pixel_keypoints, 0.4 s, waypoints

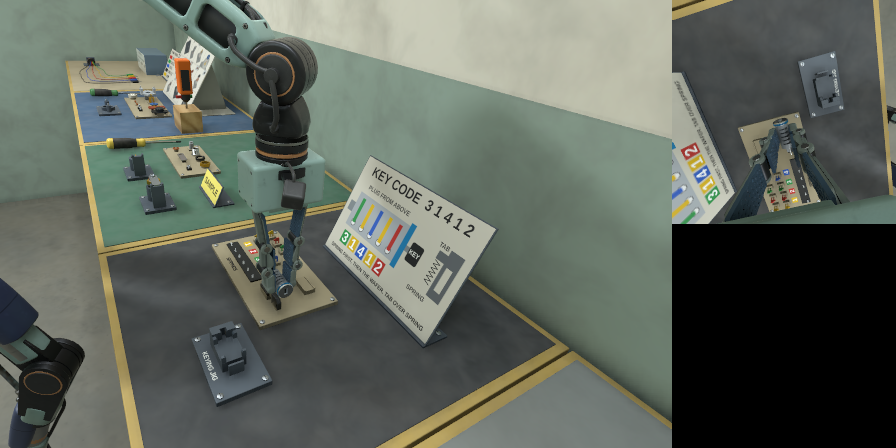R -82 73 582, -9 87 49, -85 19 -49, 19. Camera 437, 9 -87 -49

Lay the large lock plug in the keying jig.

R405494377415611383399618396
